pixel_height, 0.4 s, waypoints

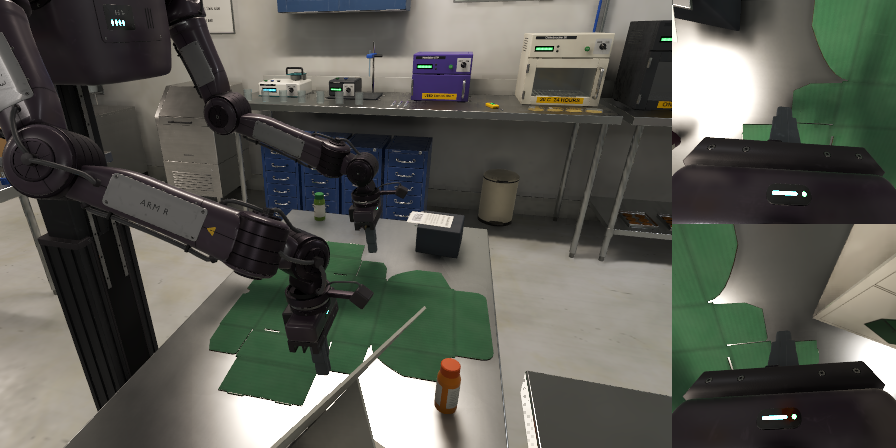R -28 504 530, 13 99 -4, -27 0 -96, 0. L 87 507 948, 14 99 -3, -27 0 -96, 0. Base. Camera 544, -1 42 91, 100 1 0

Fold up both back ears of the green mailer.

R332376009499497500500 L372254010499496500500 B500500500
